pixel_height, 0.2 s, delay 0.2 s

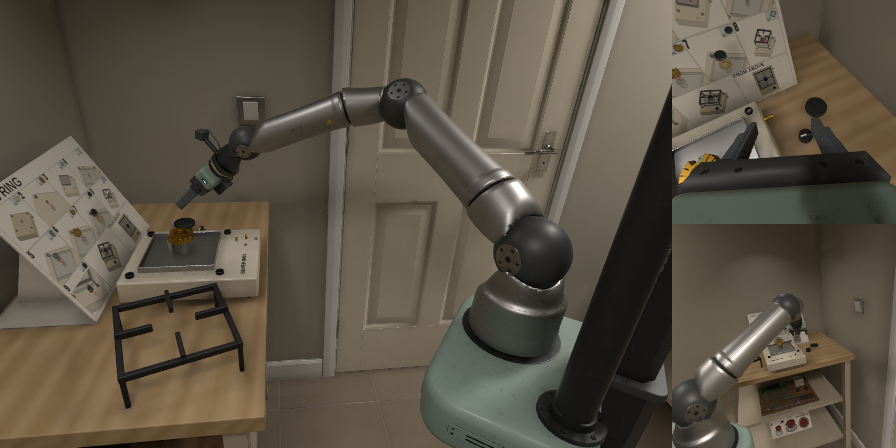R -346 442 1001, -69 70 19, 27 0 96, 76. Base. Camera 582, 2 45 89, 100 -4 0

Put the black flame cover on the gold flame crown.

R186206080502537503500
